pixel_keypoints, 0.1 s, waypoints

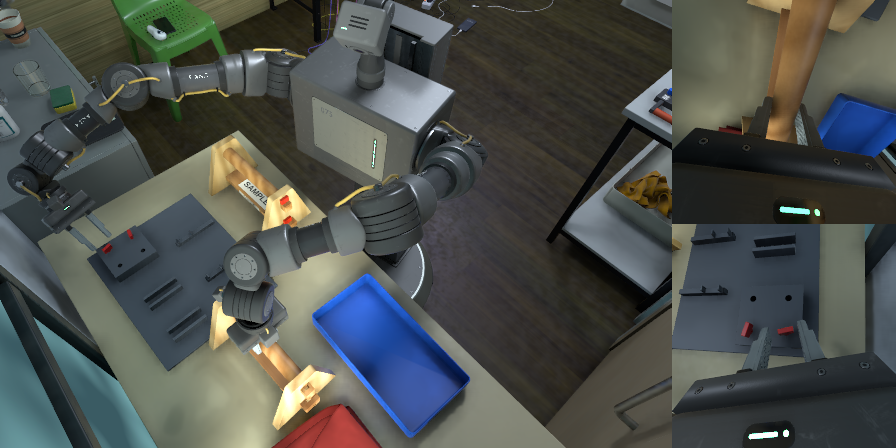R -595 39 1190, 56 73 40, -56 69 -46, 38. L -149 246 993, 1 56 83, 73 -57 37, 32. Base. Camera 1880, 0 -56 -83

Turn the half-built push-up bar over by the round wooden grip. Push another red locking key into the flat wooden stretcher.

R229473510275514509257538509 L419631477435657478418677480 B500500500
